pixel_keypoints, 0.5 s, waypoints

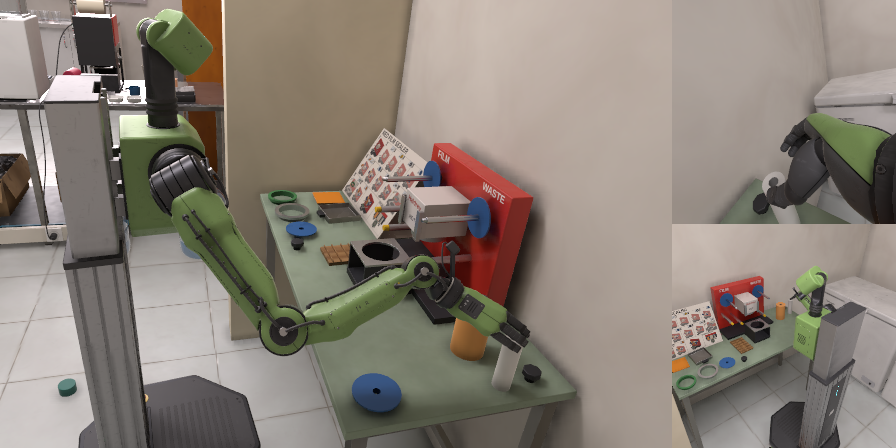R 352 210 1004, 65 48 58, 49 31 -81, 55, tips 15 12 124, 21 82 125, 4 82 125, -12 83 122. Base. Camera 775, 8 -89 -44

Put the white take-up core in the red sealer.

R649617508659639511687674508t500499500i500500500m500500500r500500500 B500500500
